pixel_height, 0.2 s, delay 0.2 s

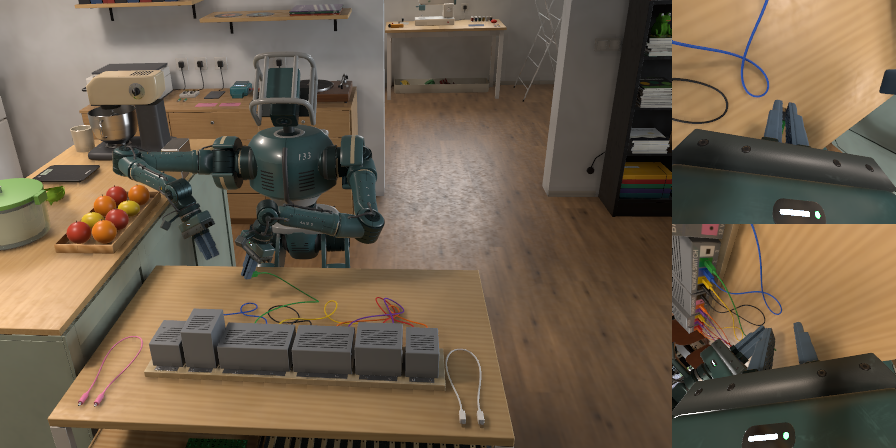R -402 869 1607, 41 85 -33, -69 53 50, 28. L -298 923 1578, -37 93 -2, -63 -24 74, 7. Base. Camera 1020, -2 44 90, 100 4 0

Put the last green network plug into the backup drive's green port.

R222252163466474490500 L245273119532439533493 B500500500
